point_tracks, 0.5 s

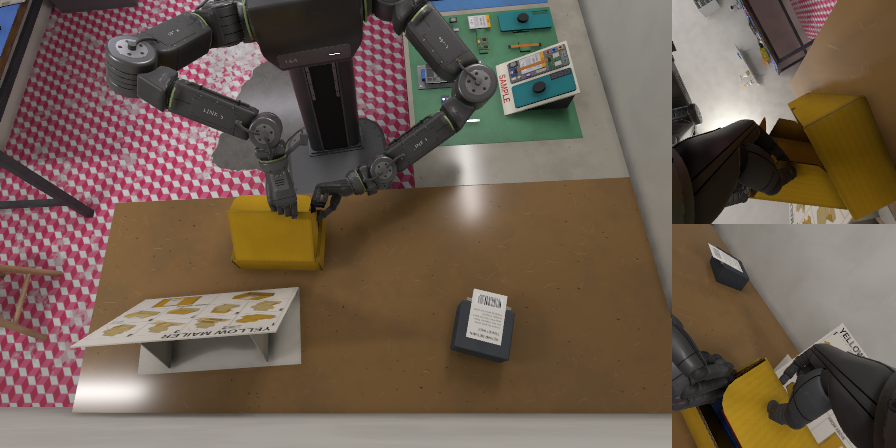R -106 -36 1014, 2 47 88, 26 85 -46, 13, tips 13 21 103, 14 58 104, 5 36 60, -8 34 53, -18 33 48. L -49 -18 1070, -44 89 -7, 89 43 -17, 0, tips 14 -34 103, 14 -44 103, 5 -38 53, -9 -36 47, -18 -35 42. Base. Camera 1089, -11 -37 -92
0: (283.7, 179.4, 0.908)
1: (288.8, 202.0, 1.021)
2: (291.7, 213.6, 1.006)
3: (0.013, 0.021, 0.103)
4: (0.014, 0.058, 0.104)
5: (0.005, 0.036, 0.060)
6: (-0.008, 0.034, 0.053)
7: (-0.018, 0.033, 0.048)
10: (336.4, 173.6, 1.078)
11: (318.8, 217.7, 1.069)
12: (311.8, 214.3, 1.072)
13: (0.014, -0.034, 0.103)
14: (0.014, -0.044, 0.103)
15: (0.005, -0.038, 0.053)
16: (-0.009, -0.036, 0.047)
17: (-0.018, -0.035, 0.042)
base: (0.000, 0.000, 0.000)

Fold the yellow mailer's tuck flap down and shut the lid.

0: (284.2, 177.0, 0.933)
1: (289.4, 210.4, 1.031)
2: (291.2, 219.0, 1.012)
3: (0.013, 0.025, 0.104)
4: (0.013, 0.056, 0.105)
5: (0.005, 0.036, 0.058)
6: (-0.008, 0.035, 0.051)
7: (-0.018, 0.033, 0.047)
10: (336.6, 173.3, 1.077)
11: (318.9, 217.4, 1.068)
12: (311.9, 214.0, 1.071)
13: (0.016, -0.055, 0.092)
14: (0.020, -0.019, 0.086)
15: (0.005, -0.038, 0.052)
16: (-0.009, -0.035, 0.047)
